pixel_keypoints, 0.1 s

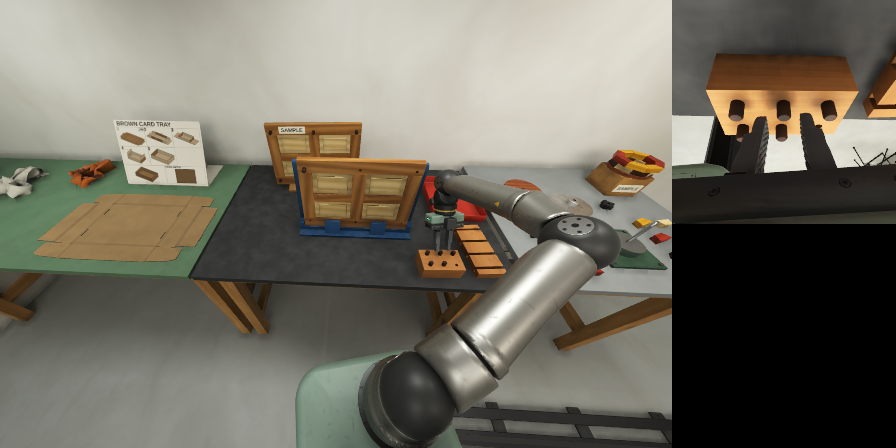R 366 80 773, 6 96 29, 99 -9 9, 29. Base. Head -9 47. Camera 705, 0 -68 -73

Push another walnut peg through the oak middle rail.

R606489514596539513610537513 B500500500
